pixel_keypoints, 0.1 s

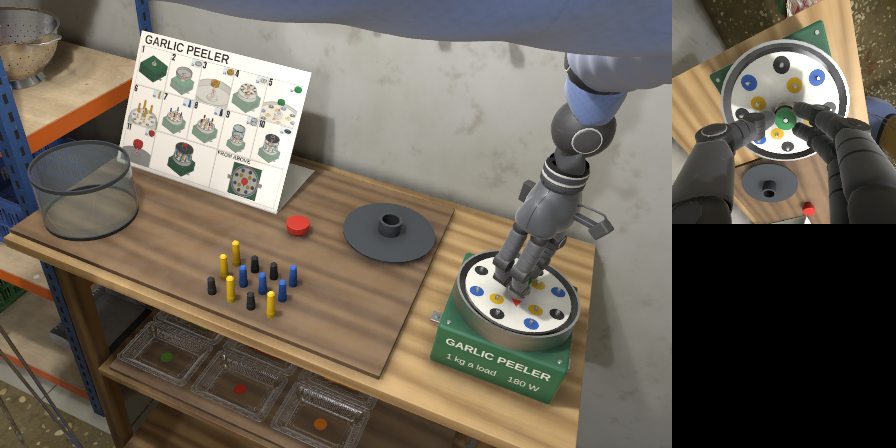R 299 81 881, -7 78 63, -76 36 -53, 22, tips 0 -23 177, 15 21 178, -15 23 178. Camera 752, 7 -78 -63

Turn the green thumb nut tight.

R710486500692568497680581503t500509497i500495498m500492498
